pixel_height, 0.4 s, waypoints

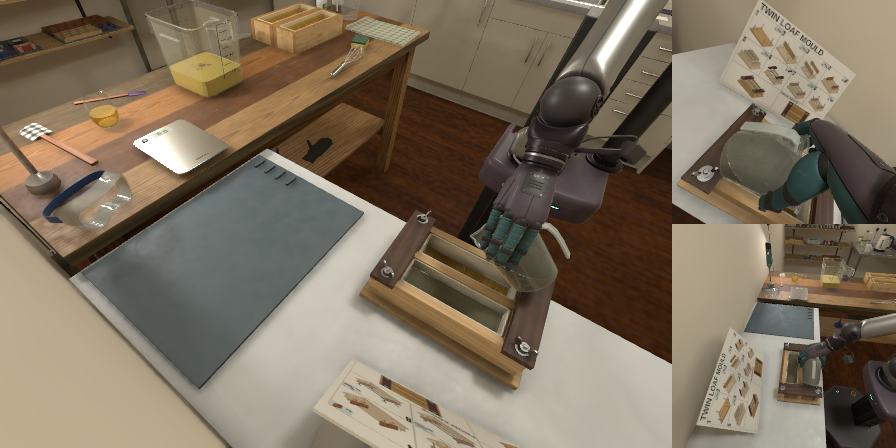R 339 439 349, 6 100 -5, -52 -1 -85, 84, tips 18 -3 125, 21 97 126, 3 96 126, -13 95 121, -28 91 108. Base. Camera 625, 4 76 65, 100 -5 0

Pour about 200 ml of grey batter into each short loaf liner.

R509241185493500492485t499548498i499474501m501480498r501493500l500499500 B500500500
